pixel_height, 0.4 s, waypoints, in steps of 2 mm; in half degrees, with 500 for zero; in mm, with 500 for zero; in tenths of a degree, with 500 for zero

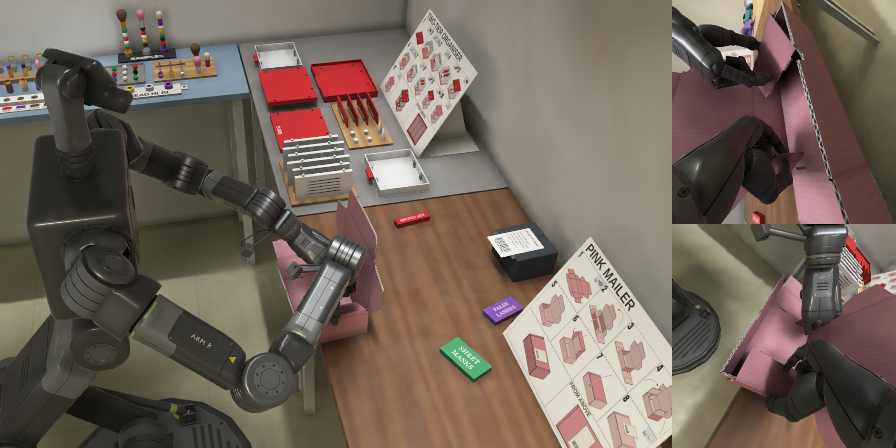R 10 1221 1145, 7 97 -22, -17 23 96, 29, tips 21 17 125, 13 78 124, 7 44 63, -10 41 57, -21 41 51. L -10 1257 1316, 41 84 35, -64 0 77, 0, tips 16 -37 107, 19 -50 108, 6 -45 62, -10 -43 56, -22 -42 51. Base. Camera 2088, 1 65 76, 100 -1 0

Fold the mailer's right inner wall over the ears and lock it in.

R334323422482496500486t497534490i506465491m500501500r500501499l500500500 L326268416501500500500t504480487i504517487m500500500r500500500l500500500 B500500500
